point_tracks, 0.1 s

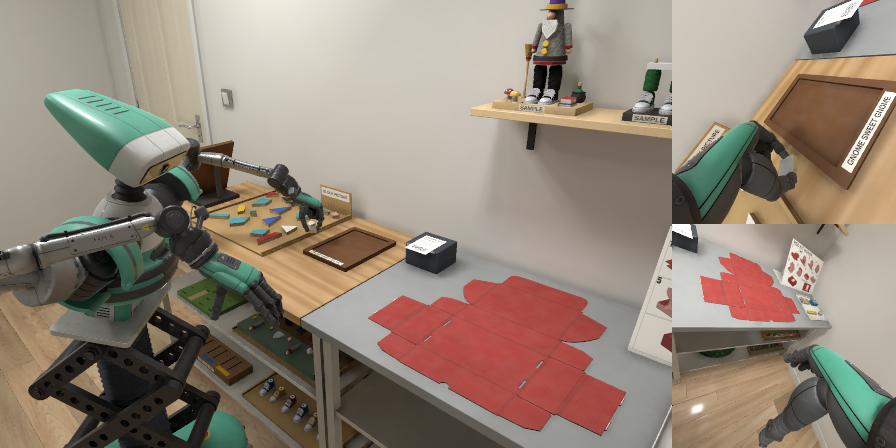R -167 168 894, 3 92 39, 100 -1 -6, 96, tips 15 -12 123, 21 106 124, 4 106 125, -13 107 122, -28 104 102. L -82 12 1658, 2 92 40, -93 16 -32, 11, tips 15 -29 124, 16 -65 125, 6 -45 63, -10 -43 56, -22 -42 51. Base. Camera 725, -3 -92 -39
0: (237.7, 255.9, 0.847)
1: (214.4, 313.5, 0.897)
2: (276.0, 313.3, 0.890)
3: (0.015, -0.012, 0.123)
4: (0.021, 0.106, 0.124)
5: (0.004, 0.106, 0.125)
6: (-0.013, 0.107, 0.122)
7: (-0.028, 0.104, 0.102)
10: (310.0, 193.7, 1.610)
11: (307.1, 227.1, 1.653)
12: (315.6, 225.6, 1.663)
13: (0.015, -0.029, 0.124)
14: (0.016, -0.065, 0.125)
15: (0.006, -0.045, 0.063)
16: (-0.010, -0.043, 0.056)
17: (-0.022, -0.042, 0.051)
base: (0.000, 0.000, 0.000)

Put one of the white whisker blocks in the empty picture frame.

0: (237.8, 255.9, 0.847)
1: (214.5, 313.5, 0.897)
2: (276.0, 313.3, 0.890)
10: (321.9, 195.6, 1.598)
11: (320.3, 228.7, 1.646)
12: (326.1, 228.3, 1.647)
13: (0.016, -0.039, 0.122)
14: (0.017, -0.055, 0.122)
17: (-0.021, -0.041, 0.051)
base: (0.000, 0.000, -0.001)
